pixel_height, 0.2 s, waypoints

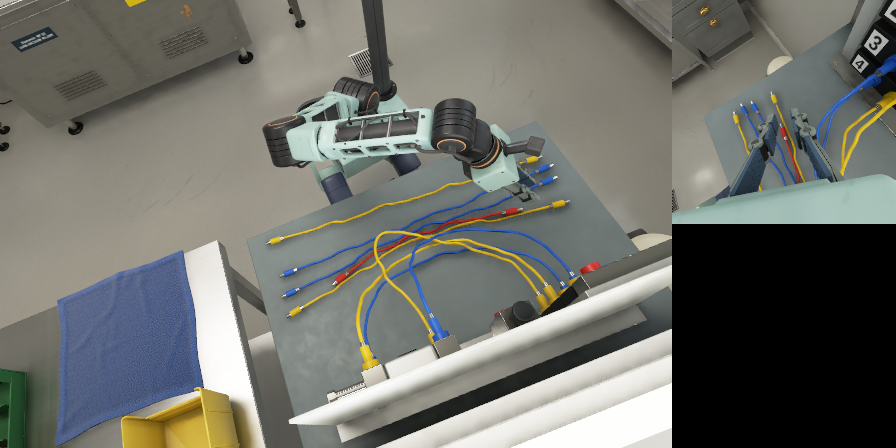R 243 777 432, 57 82 2, 1 1 -100, 25. Camera 934, -17 88 44, 98 19 0

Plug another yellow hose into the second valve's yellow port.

R543186130500483502500
